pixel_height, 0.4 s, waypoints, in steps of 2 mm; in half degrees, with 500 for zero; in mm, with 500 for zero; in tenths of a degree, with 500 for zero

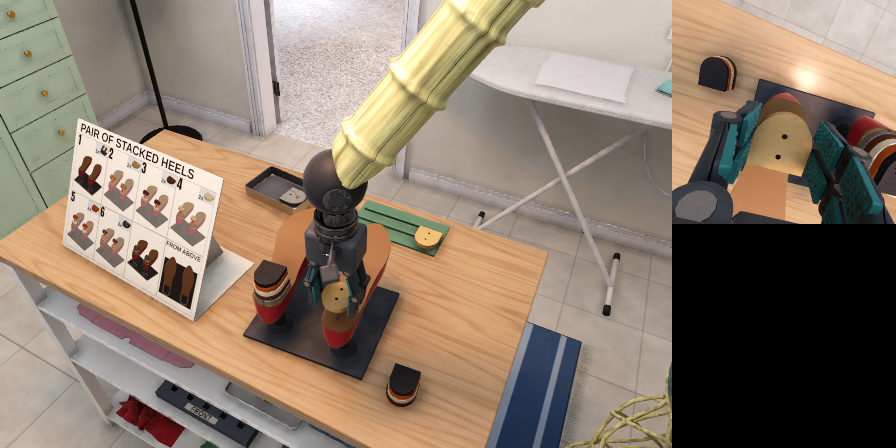R -6 643 546, 0 100 1, -92 0 40, 55. Base. Camera 1693, -1 67 74, 100 1 0

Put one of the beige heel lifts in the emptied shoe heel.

R336297520500500500494 B500500500
